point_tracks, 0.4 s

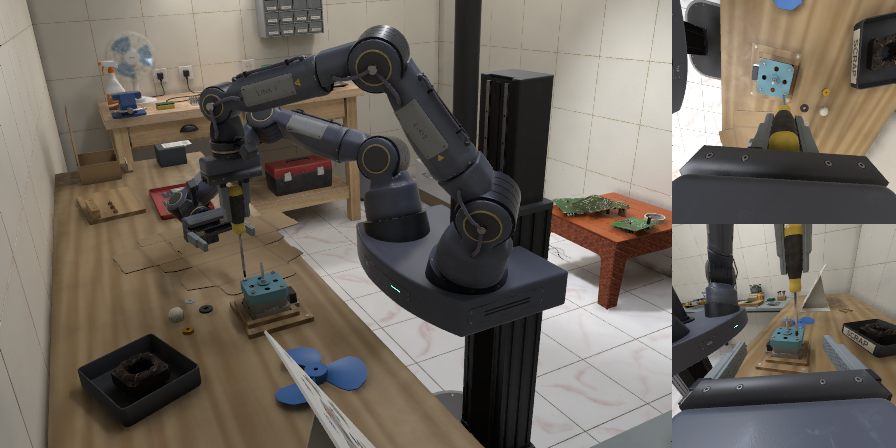R -246 32 1293, 63 33 -70, -78 27 -57, 110. L -202 -23 1154, 5 92 38, -85 24 -46, 29. Base. Camera 640, -5 -92 -38
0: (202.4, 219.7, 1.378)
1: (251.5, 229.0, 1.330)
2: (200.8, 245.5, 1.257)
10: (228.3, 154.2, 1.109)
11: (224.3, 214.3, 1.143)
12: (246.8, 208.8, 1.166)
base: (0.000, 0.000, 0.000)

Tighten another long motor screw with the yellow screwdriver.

10: (228.6, 158.0, 1.111)
11: (232.8, 216.7, 1.149)
12: (239.1, 213.3, 1.164)
